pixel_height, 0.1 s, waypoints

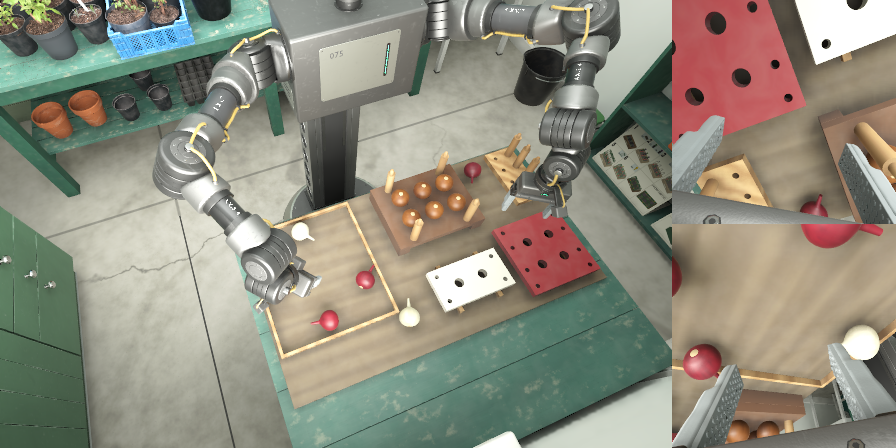R -81 935 372, 25 86 43, -86 0 51, 68. L 483 885 525, 0 100 0, -97 0 23, 92. Base. Camera 1068, 0 88 48, 100 0 0

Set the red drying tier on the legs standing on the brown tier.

R303272133499499499500 L536220148500502500501
